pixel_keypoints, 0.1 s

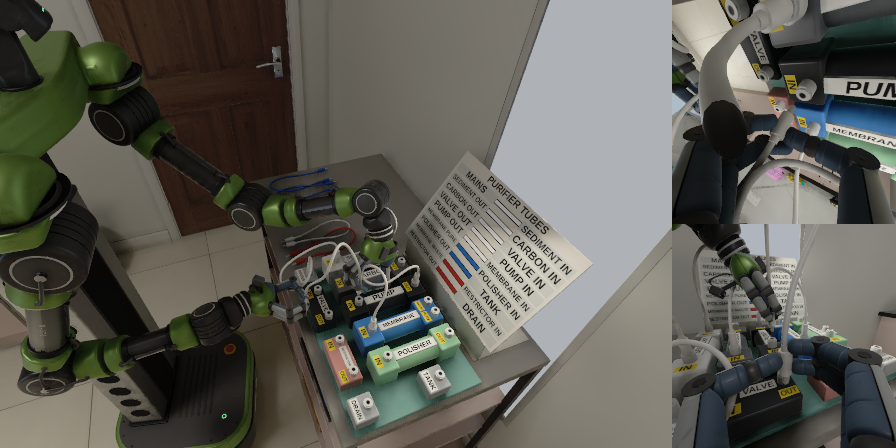R -65 181 929, 100 -1 -1, 0 63 -78, 5, tips 0 -10 125, 12 11 131, -12 12 131. L 59 168 937, -39 91 14, 90 34 28, 0, tips 0 7 127, 12 -14 131, -12 3 126. Base. Camera 1757, 1 -72 -70

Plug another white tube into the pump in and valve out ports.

R423611502472608498471616505t500516489i500484490m500482489 L543537504526604504519601504t500480482i500525486m500509493 B500500500
